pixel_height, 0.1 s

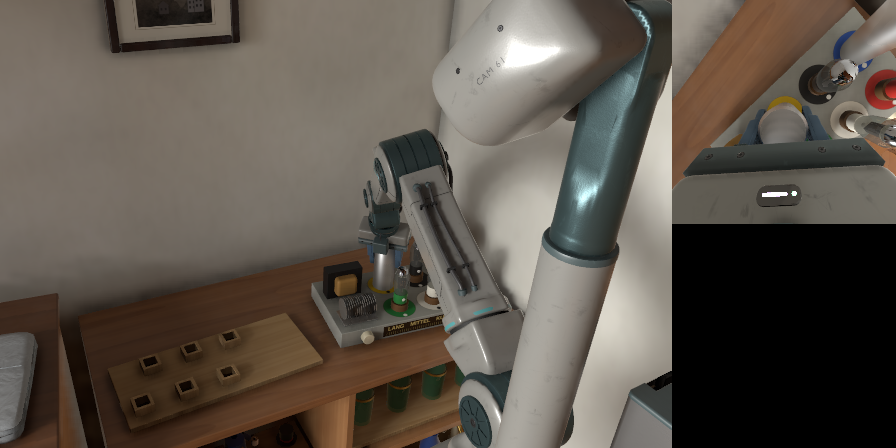R 144 813 1257, 11 93 34, 95 0 -30, 50. Base. Camera 921, 2 50 87, 100 -3 0

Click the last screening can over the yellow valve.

R385258111499500500517
